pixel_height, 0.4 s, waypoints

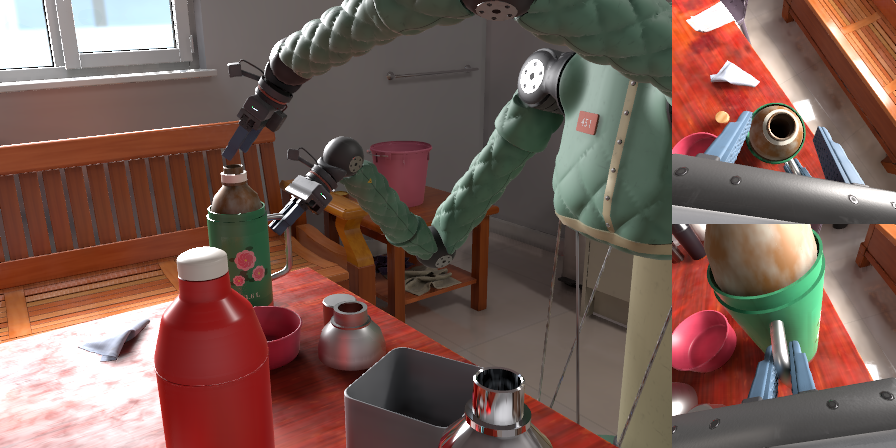R -138 406 1317, -69 62 -36, -45 0 89, 13. L -203 229 1276, -59 80 14, 23 0 97, 72. Base. Camera 573, -1 29 96, 100 4 0

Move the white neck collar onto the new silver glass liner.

R277226167500500500487 L234170299500500500500 B500500500
